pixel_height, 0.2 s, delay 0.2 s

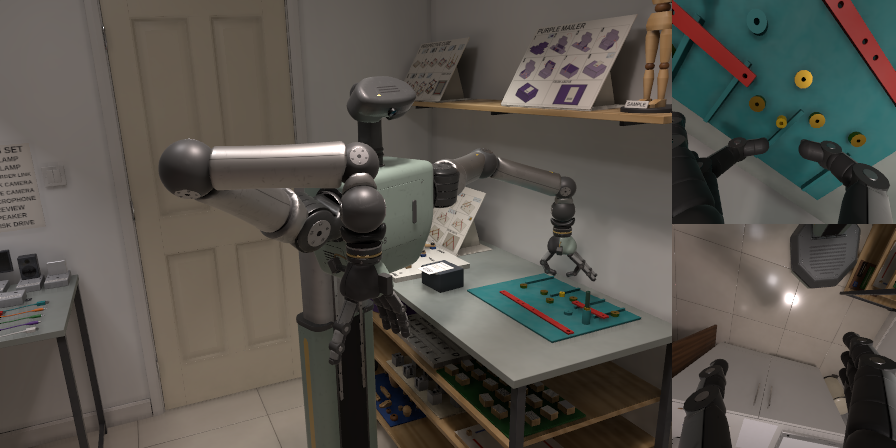R 30 449 851, -1 100 0, 75 1 66, 126, tips 0 -75 145, 23 74 147, 0 74 147, -23 74 147. L 736 714 1739, 2 100 -2, -85 3 52, 30, tips 0 24 129, 23 -103 129, 0 -23 130, -23 -101 131. Base. Camera 800, -1 27 96, 100 5 0

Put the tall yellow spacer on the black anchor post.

R366338351 L561276080500466499501t500500500i500500500m500500500r500498498 B500500500
